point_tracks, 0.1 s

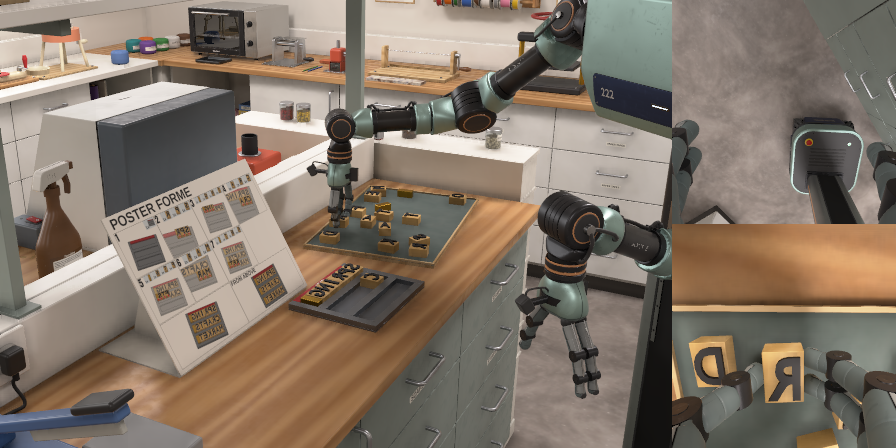R 8 -14 2030, -1 94 35, 31 -33 89, 25, tips 0 -22 145, 12 21 146, -12 20 147. L 337 213 1269, 0 93 36, -41 -33 85, 126, tips 0 75 145, 12 -74 147, -12 -74 147. Base. Camera 760, 0 -93 -36
0: (338.5, 170.7, 1.988)
1: (335.3, 220.5, 2.010)
2: (340.9, 214.5, 2.050)
3: (0.000, -0.022, 0.145)
4: (0.012, 0.021, 0.146)
5: (-0.012, 0.020, 0.147)
10: (561.6, 291.0, 1.226)
11: (525.1, 340.3, 1.331)
12: (585.9, 385.0, 1.207)
13: (0.000, 0.075, 0.145)
14: (0.012, -0.074, 0.147)
15: (-0.012, -0.074, 0.147)
base: (0.000, 0.000, 0.000)

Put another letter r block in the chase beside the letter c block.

0: (338.8, 165.0, 1.980)
1: (336.5, 214.1, 2.008)
2: (340.4, 210.0, 2.036)
3: (0.000, -0.013, 0.142)
4: (0.012, 0.014, 0.145)
5: (-0.012, 0.013, 0.144)
10: (561.8, 290.9, 1.226)
11: (525.3, 340.2, 1.331)
12: (586.0, 384.9, 1.207)
